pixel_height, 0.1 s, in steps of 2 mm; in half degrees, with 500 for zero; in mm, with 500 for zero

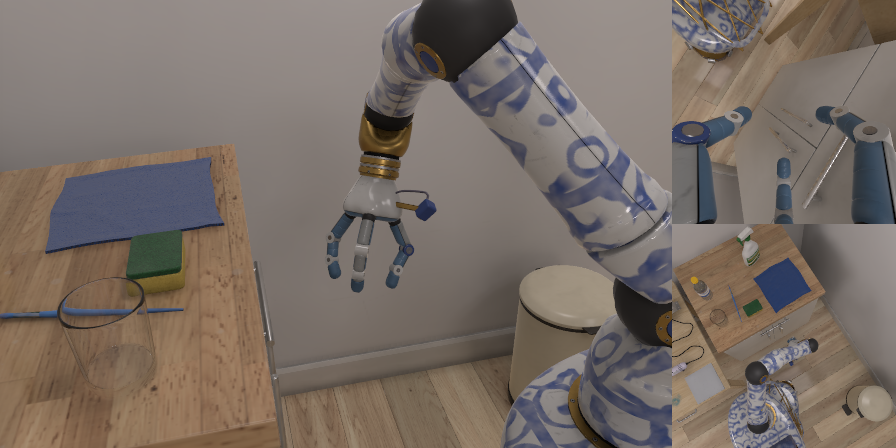R 11 539 766, -20 88 -42, -91 -33 -26, 82, tips 0 -49 146, 42 24 147, -42 24 147. Camera 1326, -3 50 86, 100 5 0

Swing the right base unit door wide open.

R355286381486527503501t500500500i500500500m500500500
